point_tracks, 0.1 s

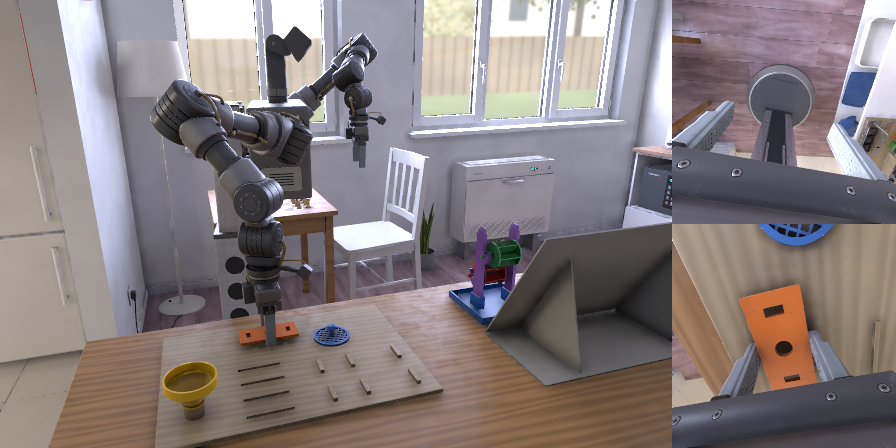R -142 226 1020, 3 95 31, 29 29 -91, 55. L 78 -215 1652, 2 95 30, 13 30 -95, 110. Base. Camera 1384, -2 -95 -30
0: (263.4, 278.0, 0.983)
1: (264.7, 321.7, 1.054)
2: (270.3, 339.2, 0.985)
10: (357.6, 124.2, 1.615)
11: (361.5, 163.3, 1.590)
12: (354.7, 156.7, 1.713)
base: (0.000, 0.000, 0.000)

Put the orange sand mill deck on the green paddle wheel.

0: (263.1, 276.1, 0.982)
1: (264.9, 321.8, 1.046)
2: (269.4, 335.6, 0.991)
